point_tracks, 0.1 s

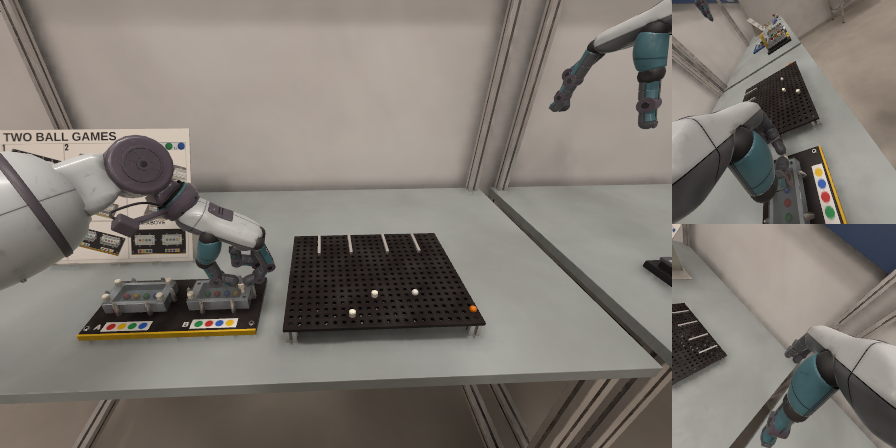R 455 -198 541, 0 85 52, -39 -48 79, 119, tips 21 -14 152, 30 130 154, 6 130 155. L -169 108 568, -1 86 51, -97 12 -23, 0, tips 24 -44 133, 27 -70 136, 9 -55 80. Base. Head -23 31. Camera 1248, 0 -86 -52
0: (633.2, 25.8, 0.479)
1: (646.4, 116.5, 0.486)
2: (560.4, 101.2, 0.596)
3: (0.021, -0.014, 0.152)
4: (0.030, 0.130, 0.154)
5: (0.006, 0.130, 0.155)
10: (230.8, 226.0, 0.506)
11: (235.6, 283.8, 0.565)
12: (247.1, 281.9, 0.570)
13: (0.024, -0.044, 0.133)
14: (0.027, -0.070, 0.136)
15: (0.009, -0.055, 0.080)
base: (0.000, 0.000, 0.000)
head: (-0.405, 0.543)

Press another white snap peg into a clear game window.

0: (633.2, 25.8, 0.479)
1: (646.4, 116.5, 0.486)
2: (560.4, 101.1, 0.596)
10: (231.1, 226.2, 0.507)
11: (235.8, 283.8, 0.566)
12: (247.2, 282.0, 0.570)
13: (0.024, -0.048, 0.131)
14: (0.027, -0.067, 0.134)
15: (0.009, -0.055, 0.081)
